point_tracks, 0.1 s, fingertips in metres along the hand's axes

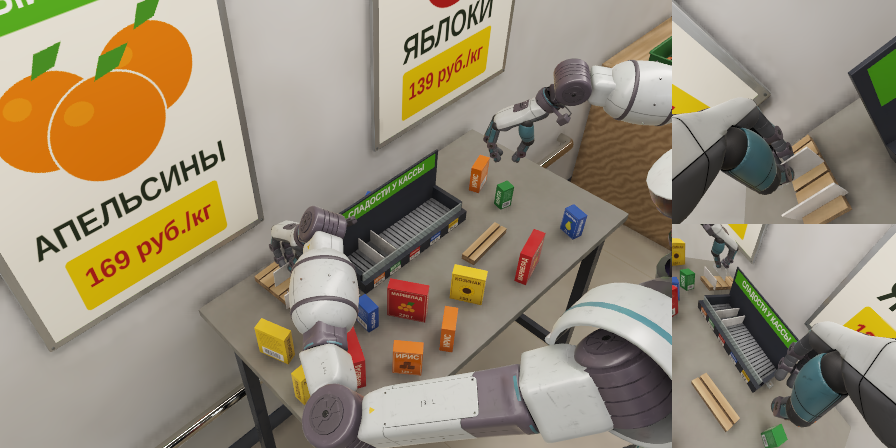R 441 -180 1672, 5 71 70, -94 -21 28, 24, tips 21 36 153, 34 80 155, 9 80 154. L -120 98 1648, -11 73 67, 70 54 -47, 0, tips 21 -47 153, 33 -64 155, 9 -65 154. Base. Camera 1338, -5 -71 -70
0: (512.7, 114.8, 1.588)
1: (514.9, 154.8, 1.666)
2: (497.6, 151.8, 1.678)
3 thumb: (0.021, 0.036, 0.153)
4 index: (0.034, 0.080, 0.155)
5 middle: (0.009, 0.080, 0.154)
10: (290.7, 227.4, 1.568)
11: (290.2, 264.0, 1.644)
12: (285.0, 259.6, 1.653)
13 thumb: (0.021, -0.047, 0.153)
14 index: (0.033, -0.064, 0.155)
15 middle: (0.009, -0.065, 0.154)
base: (0.000, 0.000, 0.000)

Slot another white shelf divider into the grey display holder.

0: (512.8, 115.0, 1.588)
1: (515.1, 155.1, 1.666)
2: (497.6, 152.0, 1.679)
3 thumb: (0.022, 0.035, 0.154)
5 middle: (0.008, 0.079, 0.154)
10: (314.1, 221.7, 1.551)
11: (312.1, 258.6, 1.628)
12: (307.8, 253.3, 1.639)
13 thumb: (0.025, -0.073, 0.143)
14 index: (0.030, -0.050, 0.149)
15 middle: (0.008, -0.053, 0.148)
